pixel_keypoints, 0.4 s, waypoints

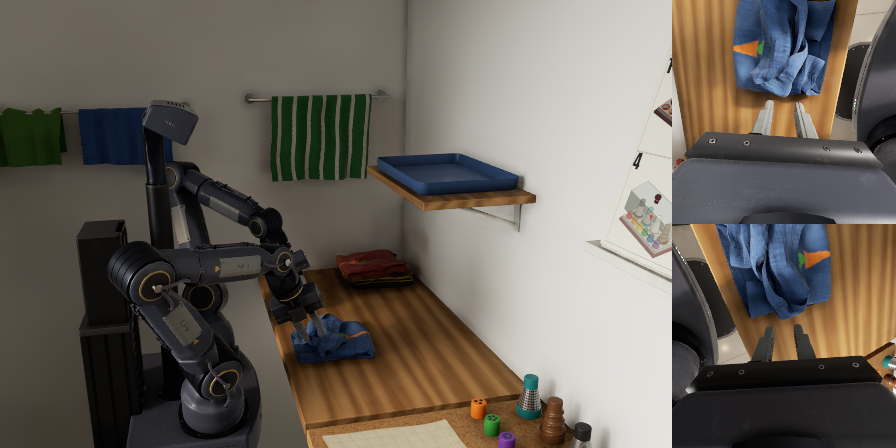R -54 252 1448, 37 78 50, 92 -38 -9, 28. L -87 199 1636, 43 90 8, -90 43 -9, 30. Base. Camera 729, -1 -96 -27

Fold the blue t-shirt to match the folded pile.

R456602498467664498486653499 L447548501457616501475604501 B500500500
